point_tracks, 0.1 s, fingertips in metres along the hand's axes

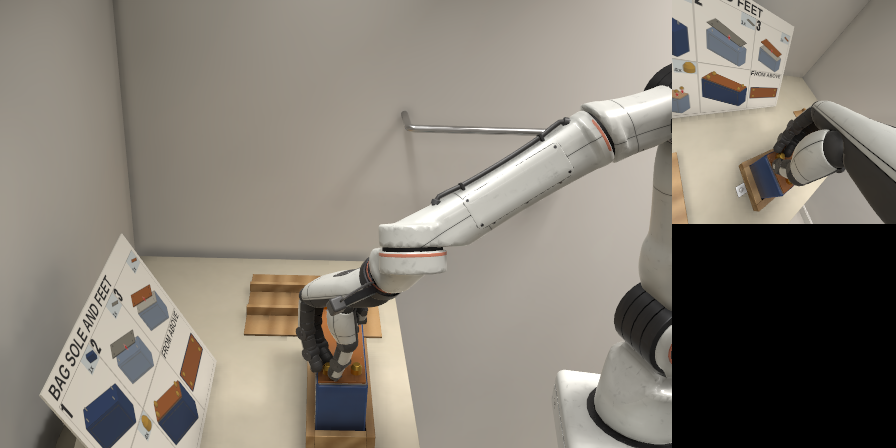R -11 215 1185, -4 89 45, -63 -37 69, 11, tips 21 52 177, 34 83 178, 9 86 177, -14 57 92, -30 55 84. Base. Camera 862, 4 -89 -45
0: (330.8, 296.6, 1.131)
1: (334.3, 367.6, 1.174)
2: (321.9, 357.6, 1.196)
3 thumb: (0.021, 0.052, 0.177)
4 index: (0.034, 0.083, 0.178)
5 middle: (0.009, 0.086, 0.177)
6 ring: (-0.014, 0.057, 0.092)
7 little: (-0.030, 0.055, 0.084)
base: (0.000, 0.000, 0.000)

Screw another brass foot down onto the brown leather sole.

0: (332.3, 297.1, 1.132)
1: (336.1, 367.0, 1.178)
2: (321.8, 359.3, 1.194)
3 thumb: (0.021, 0.054, 0.176)
4 index: (0.033, 0.081, 0.178)
5 middle: (0.009, 0.087, 0.177)
6 ring: (-0.014, 0.057, 0.093)
7 little: (-0.030, 0.055, 0.085)
